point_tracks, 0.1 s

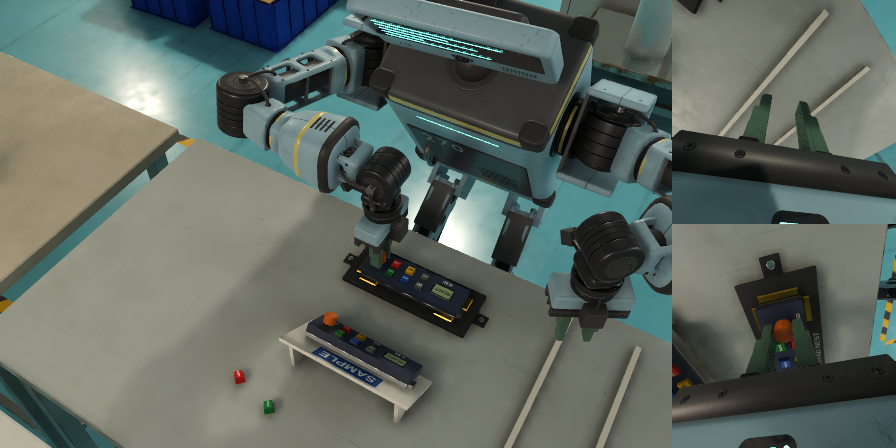R 82 58 1267, 3 66 75, 53 -64 55, 21. L 368 167 1060, 3 66 75, 100 2 -6, 30. Base. Camera 1042, -3 -66 -75
0: (381.2, 210.5, 1.177)
1: (374.1, 262.0, 1.255)
2: (385.1, 247.2, 1.278)
10: (591.9, 284.8, 0.970)
11: (589.3, 331.3, 1.059)
12: (556.4, 330.3, 1.062)
base: (0.000, 0.000, 0.000)

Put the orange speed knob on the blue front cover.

0: (381.1, 212.1, 1.180)
1: (376.9, 259.5, 1.264)
2: (382.3, 252.3, 1.275)
